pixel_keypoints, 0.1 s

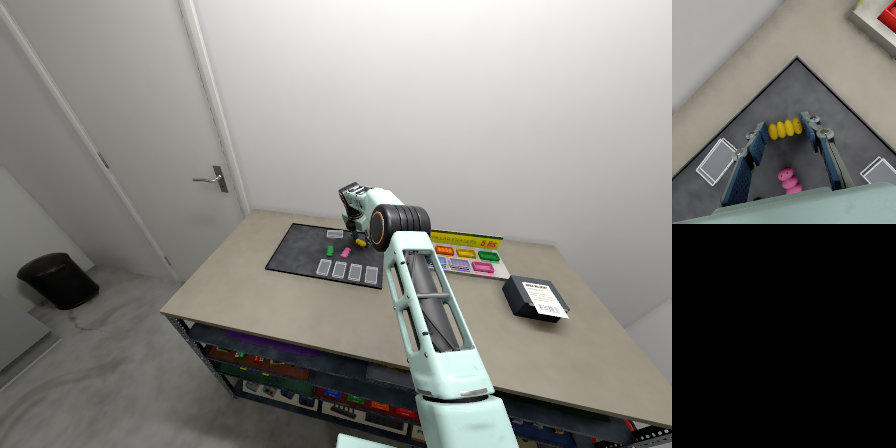R 113 67 972, 22 60 77, 75 40 -53, 56. Base. Camera 665, 0 -80 -60

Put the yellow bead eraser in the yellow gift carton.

R521496498519516495531525502 B500500500
